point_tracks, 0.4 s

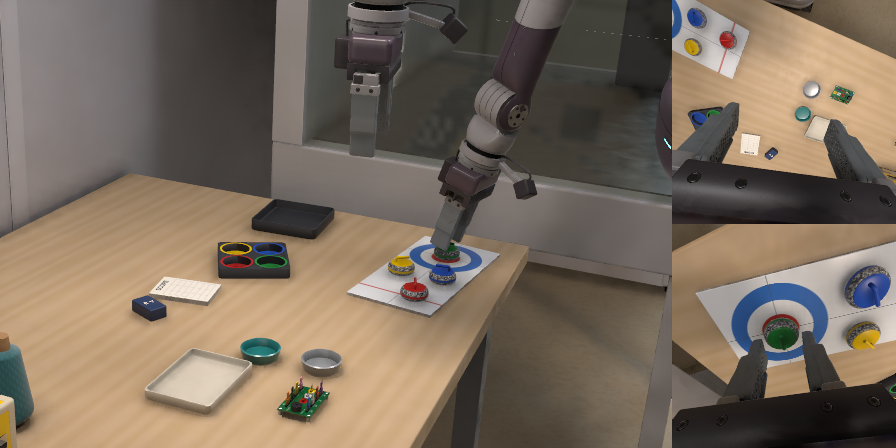R 172 18 1576, -31 85 42, -51 23 -83, 40. L 41 -107 1221, -5 93 35, -20 33 -92, 94. Camera 1366, 5 -93 -35
0: (475.8, 166.3, 1.525)
1: (455.1, 230.0, 1.601)
2: (438.8, 239.3, 1.551)
10: (376.0, 32.5, 1.179)
11: (360.7, 145.9, 1.169)
12: (377.2, 121.6, 1.274)

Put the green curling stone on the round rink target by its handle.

0: (480.4, 124.7, 1.503)
1: (459.4, 191.3, 1.579)
2: (442.9, 199.5, 1.529)
10: (376.1, 32.5, 1.179)
11: (360.7, 146.0, 1.169)
12: (377.2, 121.6, 1.274)
